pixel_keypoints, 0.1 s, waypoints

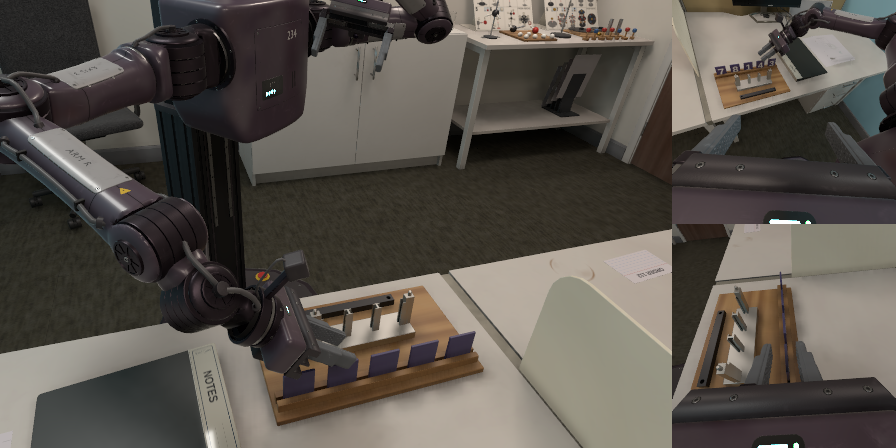R 5 163 635, 72 40 57, 32 53 -79, 30. L 21 -309 888, -25 92 -31, -97 -25 4, 110. Base. Camera 575, 6 -84 -54

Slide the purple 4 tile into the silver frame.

R434657515501678508511713518 L525174500477237500545262500 B500500500
